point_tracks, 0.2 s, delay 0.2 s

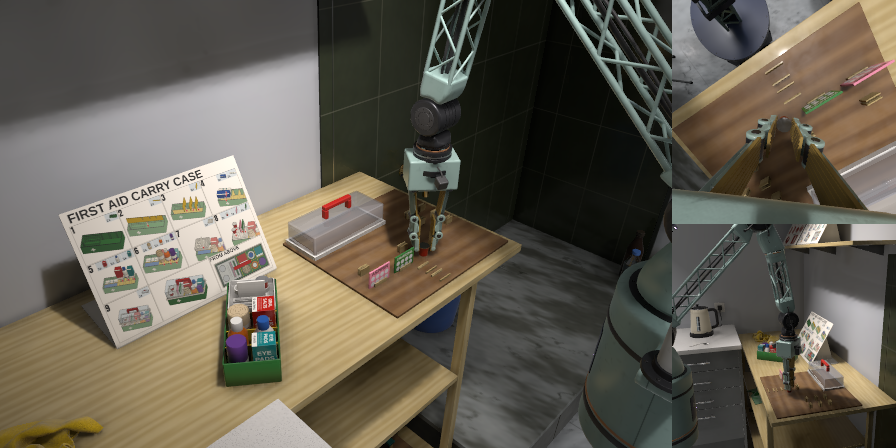R 226 41 1451, 1 85 52, -100 3 -5, 28. Camera 847, 0 -85 -52
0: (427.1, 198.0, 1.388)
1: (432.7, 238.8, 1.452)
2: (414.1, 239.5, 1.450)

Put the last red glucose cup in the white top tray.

0: (426.6, 188.1, 1.372)
1: (431.4, 229.9, 1.435)
2: (414.4, 230.5, 1.434)
